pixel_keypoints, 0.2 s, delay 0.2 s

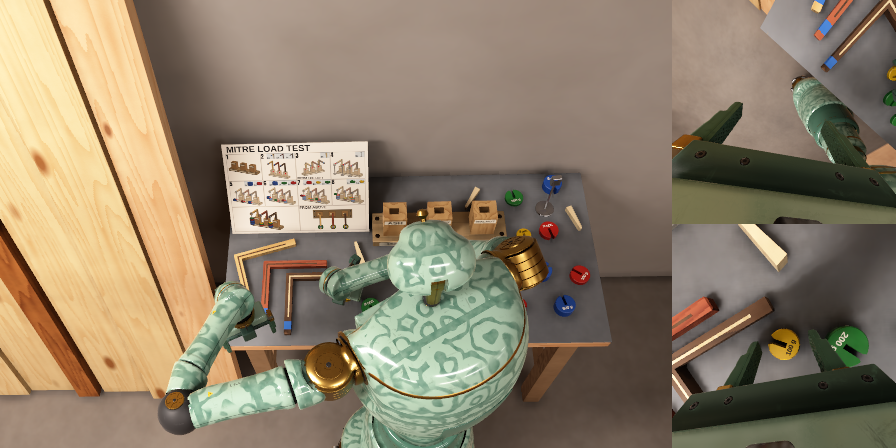R 31 197 2108, 14 20 97, 95 24 -18, 66. L -216 288 1840, 8 54 84, 91 -39 16, 110. Base. Camera 1961, -5 -48 -87

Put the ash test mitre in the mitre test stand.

R502566483496563483517567487 L405637500 B500500500
